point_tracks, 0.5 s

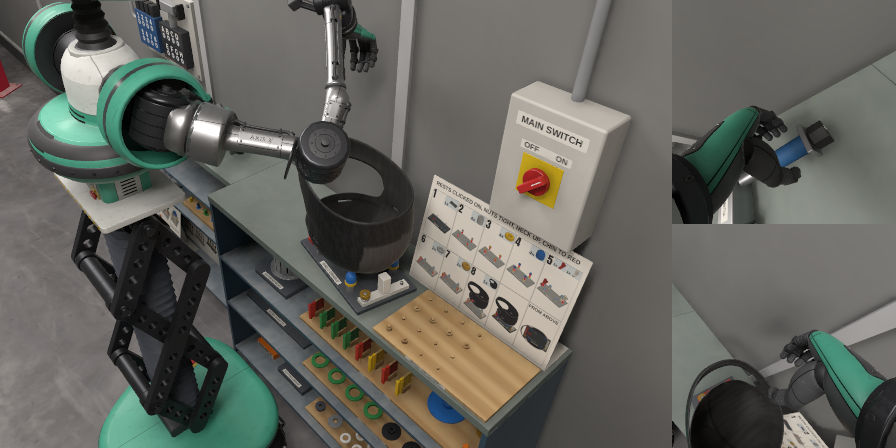R 30 -355 1370, 0 78 63, 48 -55 68, 50, tips 15 14 124, 21 79 125, 4 80 125, -12 80 122, -27 82 109. L -380 -306 2067, 0 79 62, -64 47 -61, 60, tips 15 -9 124, 21 -84 125, 4 -84 126, -13 -85 122, -28 -87 109. Base. Camera 1095, 0 -78 -62
0: (348.6, 18.4, 1.295)
1: (340.9, 75.6, 1.346)
2: (354.9, 64.4, 1.394)
3: (0.015, 0.014, 0.124)
4: (0.021, 0.079, 0.125)
5: (0.004, 0.080, 0.125)
6: (-0.012, 0.080, 0.122)
7: (-0.027, 0.082, 0.109)
10: (222.6, 104.3, 1.993)
11: (217.9, 139.9, 2.042)
12: (235.0, 131.2, 2.091)
13: (0.015, -0.009, 0.124)
14: (0.021, -0.084, 0.125)
15: (0.004, -0.084, 0.126)
16: (-0.013, -0.085, 0.122)
17: (-0.028, -0.087, 0.109)
base: (0.000, 0.000, 0.000)

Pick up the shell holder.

0: (348.6, 18.2, 1.294)
1: (340.9, 75.6, 1.345)
2: (354.9, 64.3, 1.393)
5: (0.004, 0.081, 0.125)
10: (223.6, 111.6, 2.009)
11: (218.9, 146.8, 2.059)
12: (235.8, 137.9, 2.108)
15: (0.003, -0.084, 0.125)
17: (-0.028, -0.086, 0.109)
